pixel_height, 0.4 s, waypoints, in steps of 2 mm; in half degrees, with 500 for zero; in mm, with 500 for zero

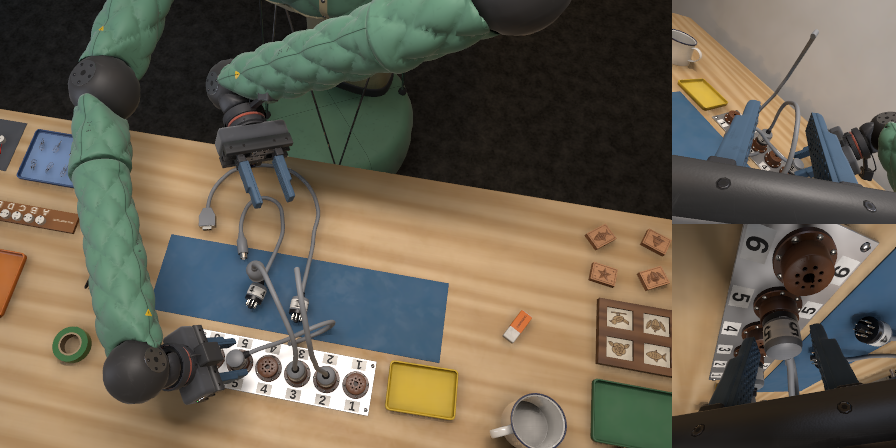R -177 1009 167, 50 84 22, -41 0 91, 46. L -100 824 385, 35 5 -94, -89 -31 -35, 42. Camera 1863, 0 93 38, 100 0 0

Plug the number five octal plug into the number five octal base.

R218364429 L272195519
